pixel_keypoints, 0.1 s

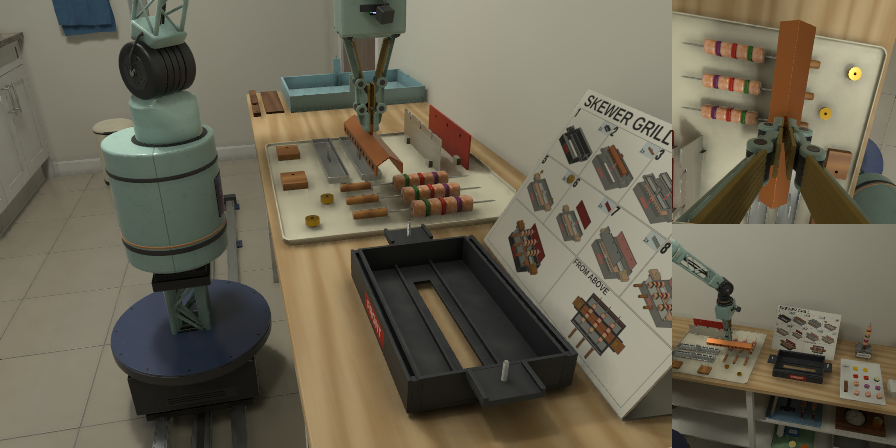R 67 -208 1084, 3 89 45, -98 12 -16, 3. Base. Camera 482, -3 -89 -45

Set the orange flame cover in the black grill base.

R532249500537342499528342500 B500445501
